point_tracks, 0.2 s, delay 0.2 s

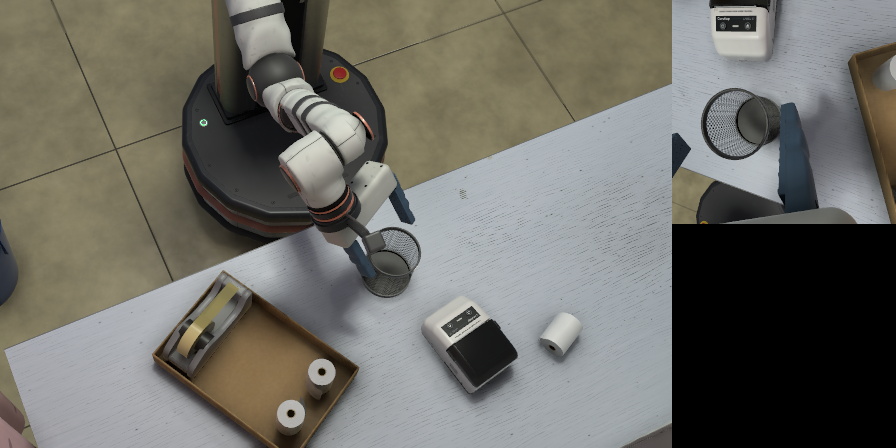R 46 61 1279, 39 66 64, -57 72 -40, 96. Camera 1325, 10 -41 -91
0: (334.8, 209.6, 1.202)
1: (388.8, 236.1, 1.302)
2: (344.3, 295.4, 1.256)

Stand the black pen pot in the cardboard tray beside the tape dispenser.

0: (344.0, 204.8, 1.205)
1: (397.0, 230.0, 1.306)
2: (354.5, 290.1, 1.260)
